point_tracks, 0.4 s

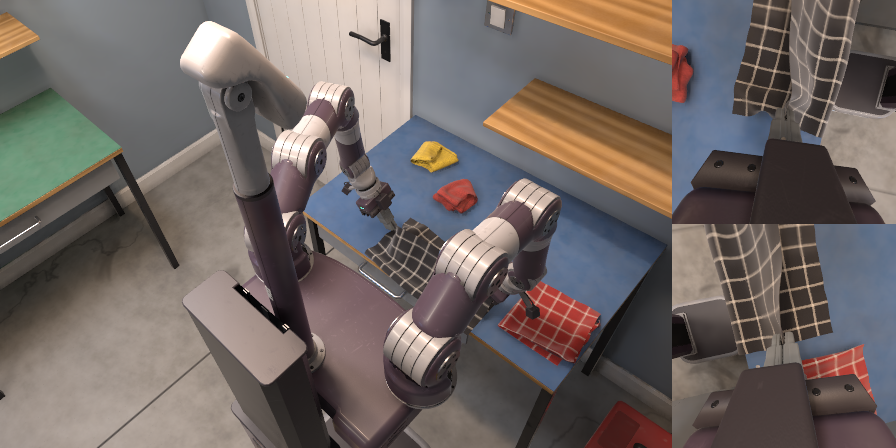R 386 168 1417, -11 29 95, 71 -64 28, 5. L 153 1 1586, 47 72 52, -67 67 -32, 2. Base. Camera 2066, -9 -64 -76
0: (506.8, 280.3, 1.303)
1: (484.5, 292.9, 1.413)
2: (490.9, 286.1, 1.420)
10: (370.7, 191.9, 1.524)
11: (386.6, 226.0, 1.583)
12: (391.6, 220.9, 1.590)
base: (0.000, 0.000, 0.000)

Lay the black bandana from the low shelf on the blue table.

0: (513.3, 278.2, 1.340)
1: (493.0, 289.6, 1.452)
2: (497.9, 284.3, 1.458)
10: (380.3, 192.5, 1.562)
11: (396.0, 224.9, 1.624)
12: (400.3, 220.2, 1.630)
